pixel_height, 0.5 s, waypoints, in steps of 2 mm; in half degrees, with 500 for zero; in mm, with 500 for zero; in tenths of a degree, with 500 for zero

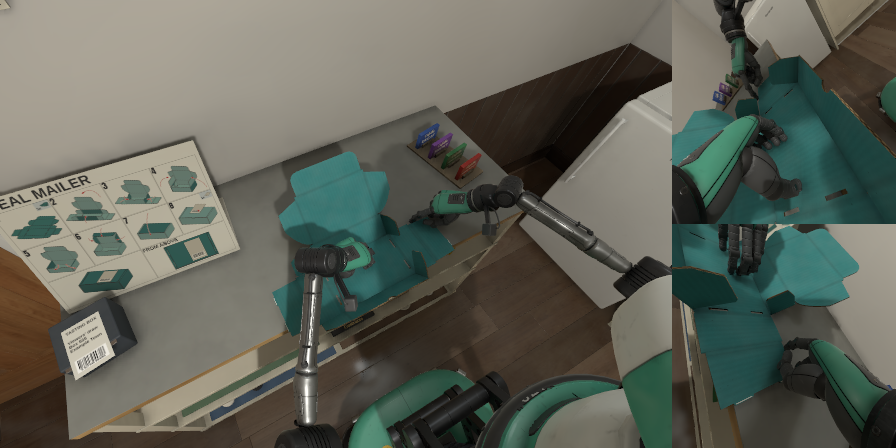R 281 775 486, -5 100 3, -93 -6 35, 0, tips 33 78 94, 28 113 120, 5 41 64, -10 38 59, -22 37 54. L 43 760 337, -8 99 11, -84 -1 -54, 62, tips 15 -8 124, 21 -85 125, 4 -85 125, -13 -86 122, -28 -88 109. Base. Camera 1578, 0 85 53, 100 0 0

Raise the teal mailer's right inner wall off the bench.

R443225411501494504500t499500500i500493502m500500500r500500500l500501501 L351272405500500501499t501500500i500501500m500500500r500500500l500500500 B500500500
